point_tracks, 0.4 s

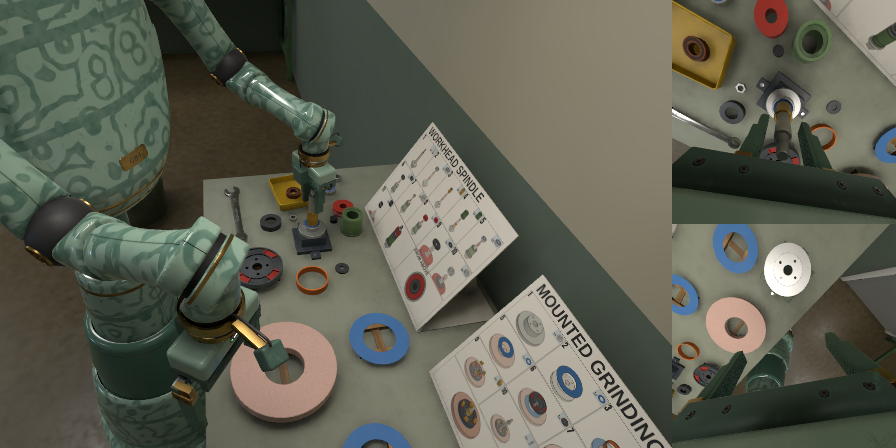R -139 194 571, -6 74 67, -39 60 -70, 110. L -56 -52 1074, -5 74 67, 59 57 -58, 42. Base. Camera 811, 6 -74 -67
0: (213.9, 319.0, 0.491)
1: (251.9, 336.3, 0.617)
2: (194.2, 422.5, 0.525)
10: (312.7, 159.2, 0.993)
11: (319.0, 208.2, 1.056)
12: (304.6, 194.3, 1.092)
base: (0.000, 0.000, 0.000)

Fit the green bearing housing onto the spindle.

0: (213.7, 319.1, 0.491)
1: (251.8, 336.4, 0.616)
2: (194.1, 422.7, 0.525)
10: (313.9, 130.2, 0.946)
11: (324.5, 186.8, 1.000)
12: (301.9, 166.5, 1.053)
